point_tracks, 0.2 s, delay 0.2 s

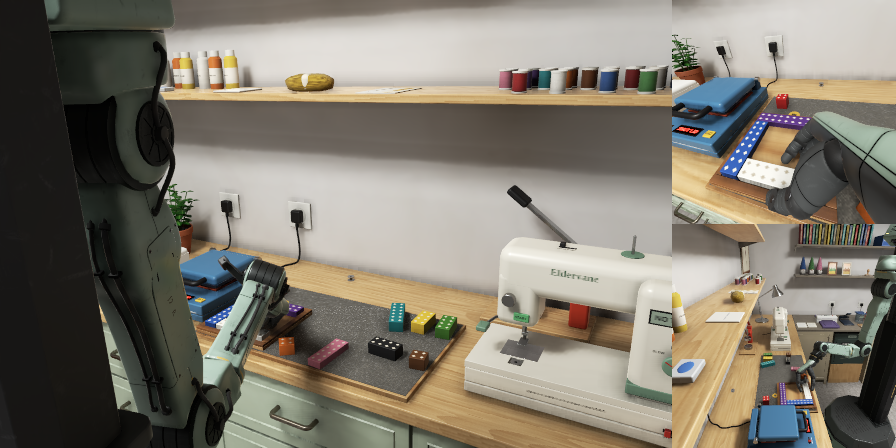R -209 231 1278, -54 69 48, 52 -18 84, 27, tips 19 24 149, 20 87 150, 8 53 85, -13 50 76. Base. Camera 632, -4 -95 -29
0: (269.2, 290.7, 1.221)
1: (237.2, 327.1, 1.259)
2: (250.5, 320.4, 1.298)
3: (0.019, 0.024, 0.149)
4: (0.020, 0.087, 0.150)
5: (0.008, 0.053, 0.085)
6: (-0.013, 0.050, 0.076)
base: (0.000, 0.000, 0.000)

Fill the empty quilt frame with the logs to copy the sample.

0: (271.2, 282.8, 1.198)
1: (240.0, 318.3, 1.245)
2: (254.8, 312.1, 1.281)
3: (0.020, 0.025, 0.149)
5: (0.008, 0.052, 0.089)
6: (-0.013, 0.049, 0.079)
